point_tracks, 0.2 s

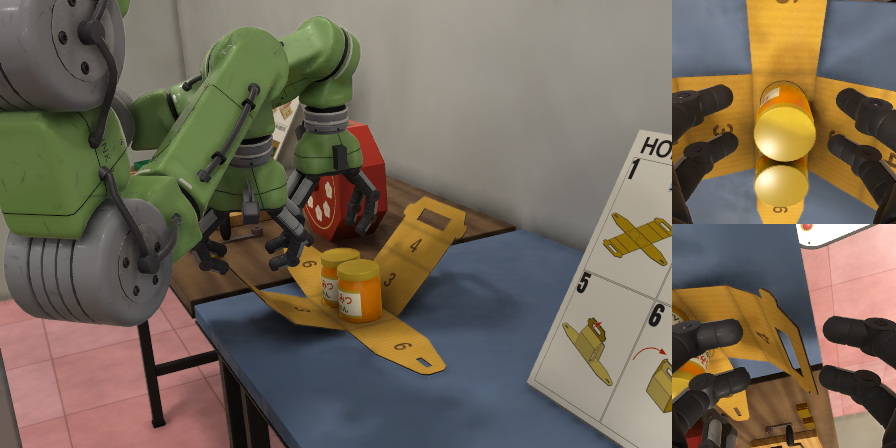R -109 49 954, -5 84 54, -98 6 -18, 47, tips 18 -32 131, 18 31 131, -18 31 131, -18 -31 131. L -9 8 1115, 3 92 38, 90 -19 39, 67, tips 18 41 143, 18 -41 143, -18 -41 142, -18 41 143. Base. Camera 439, -8 -95 -29
0: (245.3, 177.5, 0.889)
1: (273.7, 260.7, 0.960)
2: (219.0, 264.4, 0.948)
3: (0.018, -0.032, 0.131)
4: (0.018, 0.031, 0.131)
5: (-0.018, 0.031, 0.131)
6: (-0.018, -0.031, 0.131)
10: (326.1, 148.1, 1.069)
11: (355.6, 222.8, 1.131)
12: (300.9, 234.2, 1.098)
13: (0.018, 0.041, 0.143)
14: (0.018, -0.041, 0.143)
15: (-0.018, -0.041, 0.142)
16: (-0.018, 0.041, 0.143)
base: (0.000, 0.000, 0.000)

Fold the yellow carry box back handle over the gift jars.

0: (243.1, 177.2, 0.891)
1: (270.7, 260.0, 0.963)
2: (216.2, 263.2, 0.951)
4: (0.018, 0.032, 0.131)
10: (329.6, 151.0, 1.061)
11: (362.5, 228.1, 1.115)
12: (307.6, 240.0, 1.081)
13: (0.018, 0.041, 0.142)
16: (-0.018, 0.040, 0.143)
